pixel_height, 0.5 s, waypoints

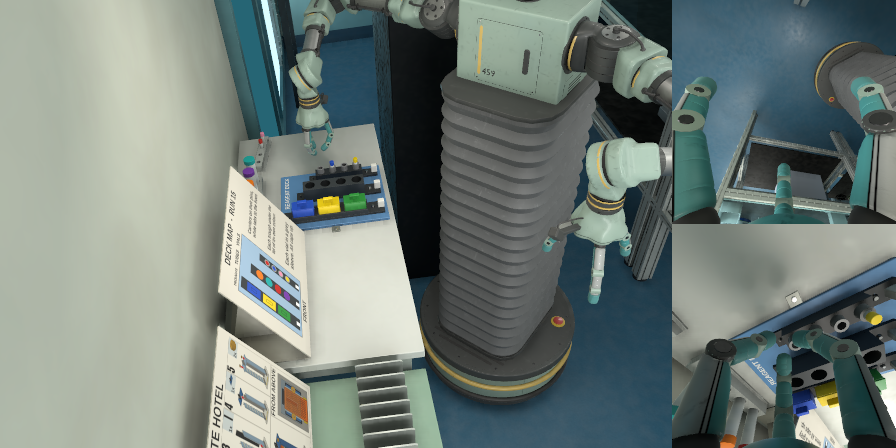R -169 1028 1470, 0 100 -2, 60 -1 -80, 22, tips 0 -19 147, 16 9 147, -16 9 147. L 390 864 776, 0 100 0, -76 0 65, 142, tips 0 82 147, 71 -41 147, -71 -41 147. Base. Camera 1136, -7 67 74, 99 11 0

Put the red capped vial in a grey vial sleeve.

R266130104501488501501i500500500m500500500 L587262272500500500500 B500500500
